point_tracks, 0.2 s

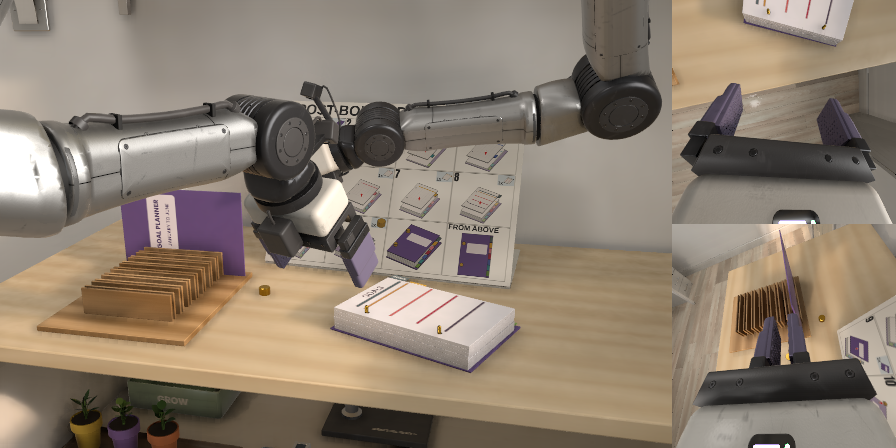R -92 -77 1074, -90 31 31, 27 -17 95, 13. L -14 37 761, 31 68 66, 82 16 -55, 94. Base. Camera 1184, -1 -96 -29
0: (345.7, 145.6, 1.036)
1: (271.3, 173.8, 1.058)
2: (278.9, 171.7, 1.089)
10: (282.5, 177.0, 0.681)
11: (366.7, 267.1, 0.729)
12: (281.5, 247.4, 0.792)
base: (0.000, 0.000, 0.000)

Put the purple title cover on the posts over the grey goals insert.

0: (327.0, 153.8, 1.051)
1: (255.5, 183.9, 1.075)
2: (263.0, 179.6, 1.106)
10: (282.5, 176.9, 0.681)
11: (366.8, 266.9, 0.729)
12: (281.7, 247.2, 0.792)
